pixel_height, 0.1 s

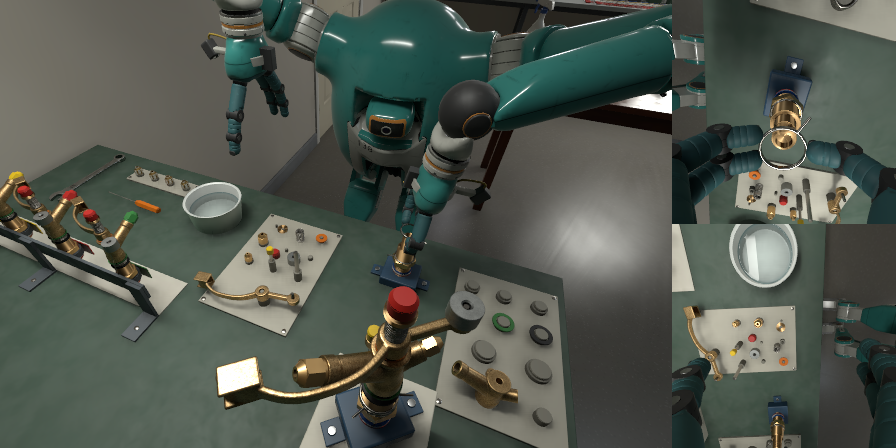R -132 289 558, 0 100 1, 38 -1 93, 126, tips 0 -75 146, 12 74 147, -12 74 147. L 134 417 416, -14 99 6, -22 3 -97, 33, tips 0 26 129, 12 -24 130, -12 -24 131. Base. Camera 537, 1 69 73, 100 -2 0

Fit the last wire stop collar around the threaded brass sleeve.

R258124248 L408238113501496501485t500496499i500504499m500503499
